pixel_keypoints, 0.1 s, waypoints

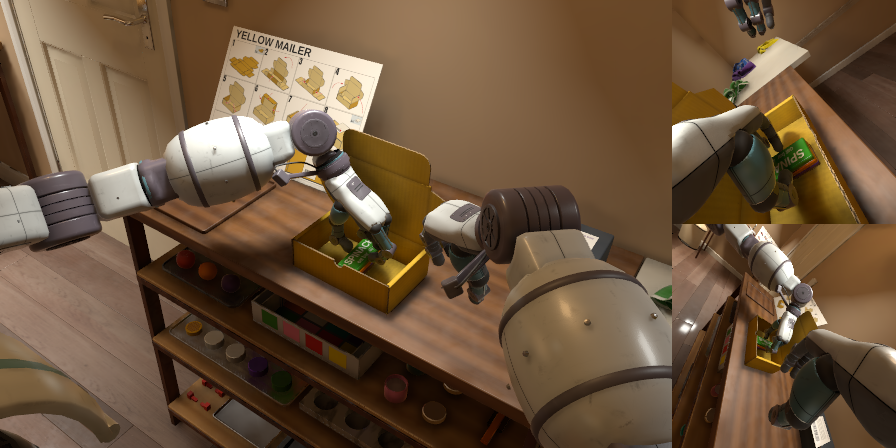R 177 70 907, 20 60 77, -46 -64 62, 62, tips 21 17 154, 30 99 155, 6 99 155. L 49 58 1189, 3 77 64, -84 -32 43, 21, tips 25 -29 134, 26 -85 136, 9 -56 79. Base. Camera 1624, 1 -81 -59

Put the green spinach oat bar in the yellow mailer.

R616494502639601499604539503t500500500i500500500m500500500 L525471500515539501536551499t500503500i500497500m500501501 B500500500
